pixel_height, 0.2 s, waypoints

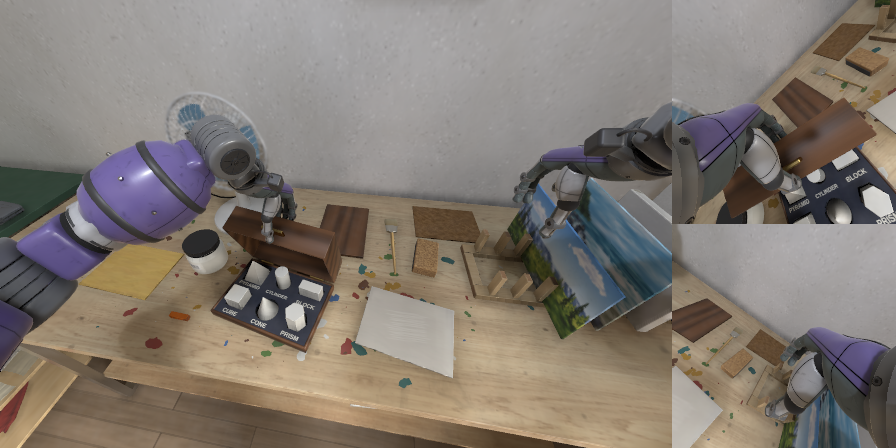R 321 262 310, -1 100 0, 14 0 99, 69, tips 15 5 125, 24 89 126, 7 89 126, -10 40 66. L -121 376 390, -7 98 -18, -35 -19 -92, 61, tips 15 -9 124, 21 -85 126, 4 -85 126, -12 -85 121. Base. Head 0 43. Camera 721, 0 68 73, 100 0 0

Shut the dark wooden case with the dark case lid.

R534210459500501500501t500501500i500499500m500499500r500500499 L275232343507500498499t500500500i500500500m500500500r500499500 B500500500
